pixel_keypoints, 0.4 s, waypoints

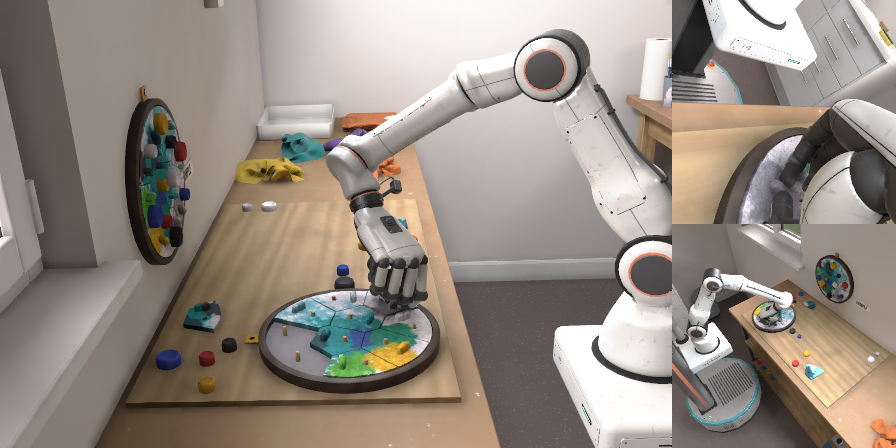R 109 160 1313, -9 96 28, 64 27 -72, 0, tips 25 51 154, 26 79 156, 9 62 99, -14 57 87, -29 54 78. Base. Camera 679, -4 -93 -37

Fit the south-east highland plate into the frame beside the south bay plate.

R563539502552624502559630502t502511494i502492496m500500500r500500501l501500500 B500500500
